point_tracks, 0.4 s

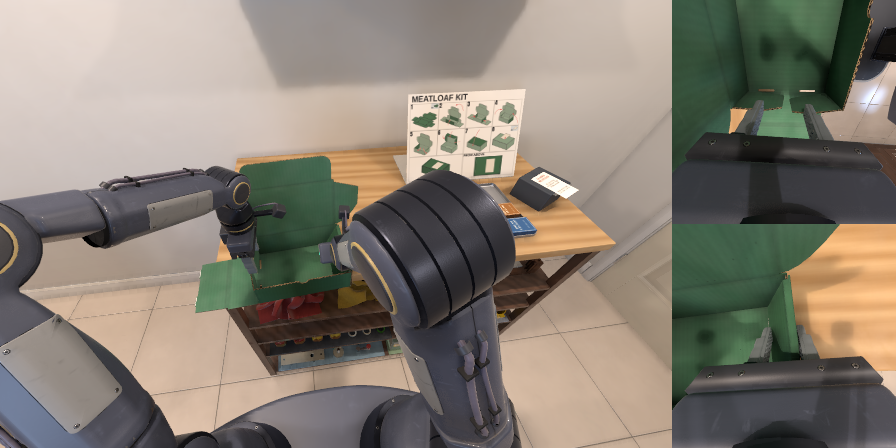R 5 73 730, -11 10 99, 99 -12 13, 35. L -205 83 661, 0 68 74, 14 73 -67, 58. Base. Head -8 47. Camera 624, 0 -68 -73
0: (343.2, 249.6, 0.612)
1: (327.0, 251.0, 0.727)
2: (346.7, 248.5, 0.734)
10: (239.4, 223.9, 0.572)
11: (251.0, 269.9, 0.635)
12: (253.2, 244.2, 0.687)
base: (0.000, 0.000, 0.000)
head: (-0.140, 0.821)

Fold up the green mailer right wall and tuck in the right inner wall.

0: (346.9, 248.1, 0.612)
1: (333.9, 249.6, 0.729)
2: (347.3, 247.7, 0.733)
10: (239.9, 225.7, 0.577)
11: (251.3, 271.5, 0.638)
12: (253.5, 245.9, 0.691)
